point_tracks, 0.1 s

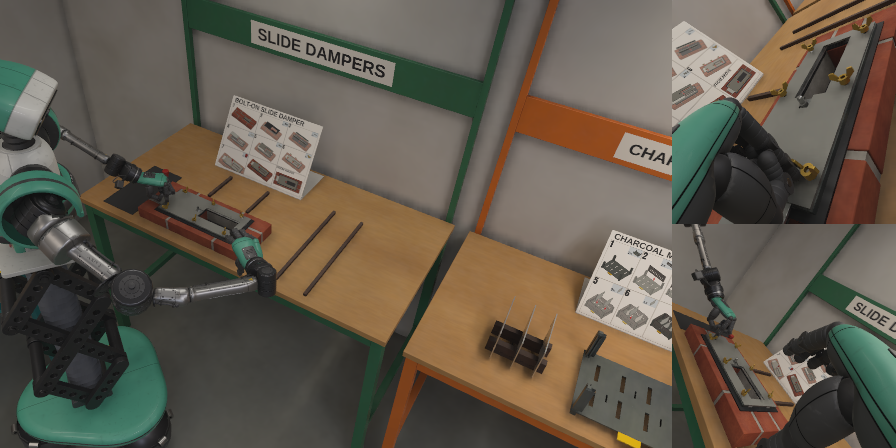R -295 90 1628, -37 18 91, -30 -95 7, 96, tips 15 -8 124, 21 102 125, 4 103 125, -13 103 121, -27 98 105. L -616 -81 2040, 26 75 60, -95 30 4, 0, tips 21 -44 80, 18 -43 123, 6 -44 74, -10 -40 66, -22 -39 60. Base. Camera 1397, 8 -75 -66
0: (242.8, 248.0, 1.518)
1: (239.6, 272.7, 1.624)
2: (228.2, 234.8, 1.632)
3: (0.015, -0.008, 0.124)
4: (0.021, 0.102, 0.125)
5: (0.004, 0.103, 0.125)
6: (-0.013, 0.103, 0.121)
7: (-0.027, 0.098, 0.105)
10: (151.5, 174.6, 1.968)
11: (164.1, 201.8, 2.041)
12: (169.3, 200.2, 2.040)
13: (0.021, -0.044, 0.080)
14: (0.018, -0.043, 0.123)
15: (0.006, -0.044, 0.074)
16: (-0.010, -0.040, 0.066)
17: (-0.022, -0.039, 0.060)
base: (0.000, 0.000, 0.000)

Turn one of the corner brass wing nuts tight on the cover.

0: (242.9, 248.4, 1.518)
1: (239.7, 273.1, 1.623)
2: (228.3, 235.1, 1.631)
5: (0.004, 0.104, 0.125)
6: (-0.012, 0.104, 0.122)
7: (-0.028, 0.102, 0.103)
10: (150.2, 177.6, 1.954)
11: (163.0, 204.9, 2.026)
12: (168.2, 203.2, 2.026)
13: (0.021, -0.045, 0.080)
14: (0.017, -0.049, 0.125)
16: (-0.010, -0.040, 0.067)
